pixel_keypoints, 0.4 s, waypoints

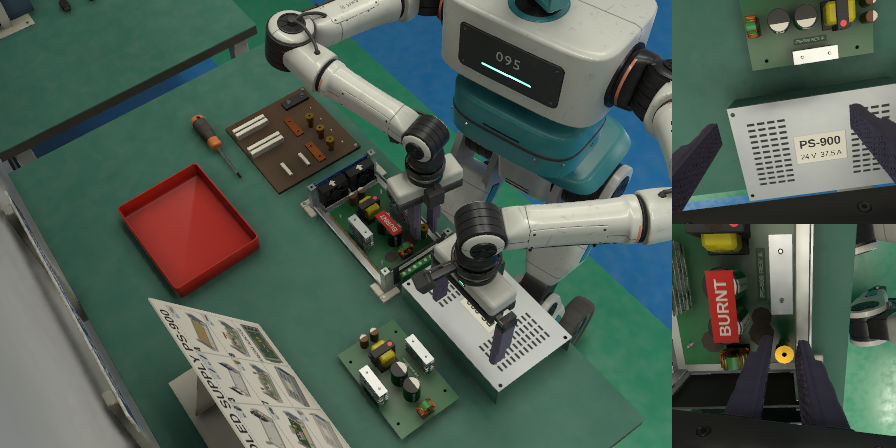R 168 8 1474, 8 57 81, 91 -38 18, 24. L 209 157 1220, 8 58 81, -56 -65 51, 128. Base. Camera 1267, -8 -58 -81

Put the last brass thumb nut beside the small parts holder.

R587448500576498508596511492 L635588500 B499500500
